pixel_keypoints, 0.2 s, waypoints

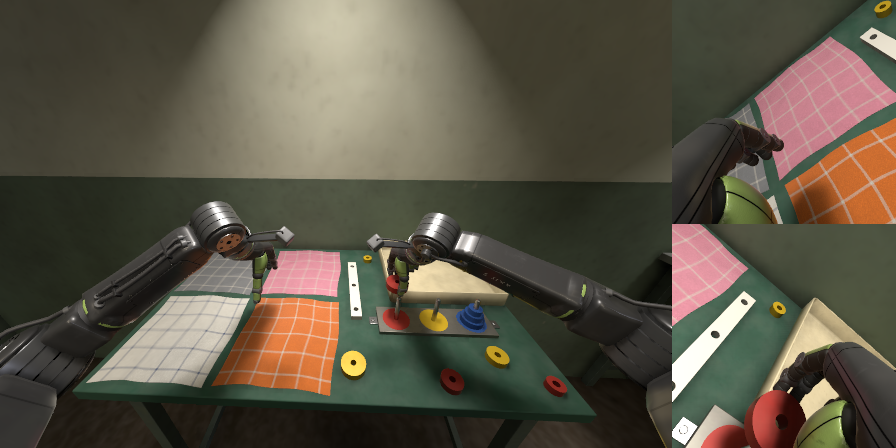R 157 149 575, -1 90 44, -1 -44 90, 48, tips 15 14 124, 24 77 125, 6 78 125, -10 42 56, -22 42 51. L -170 135 540, 0 90 43, -4 43 -90, 96, tips 15 12 123, 21 -106 124, 4 -106 125, -13 -107 122, -28 -104 102. Base. Camera 1310, 0 -90 -44

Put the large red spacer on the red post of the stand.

R569541486565612496561590475t501521496i499489498m501489497r500500500l501499501 L422517500421608501436560500 B500500500
